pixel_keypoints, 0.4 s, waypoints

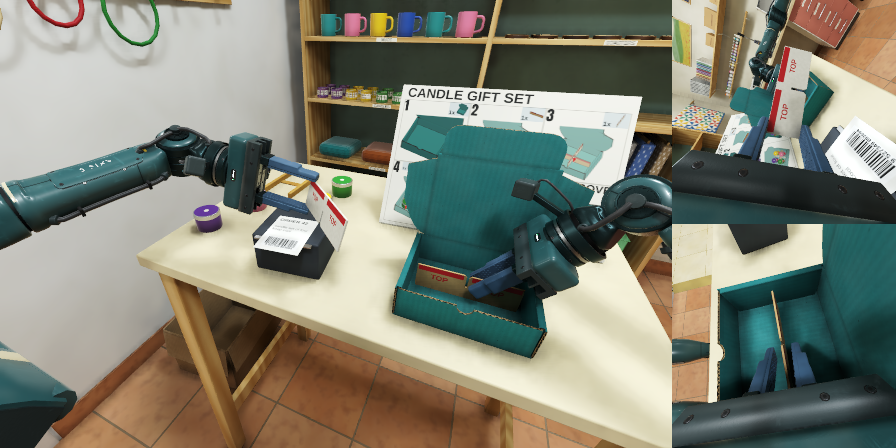R 219 90 475, -56 52 64, 40 -50 77, 22. L -45 -48 471, 95 31 -7, -25 87 43, 43. Base. Head 25 32. Camera 369, 0 -85 -53

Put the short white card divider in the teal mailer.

R727445336627541339639500411 L397416500465474495473427504 B500500500
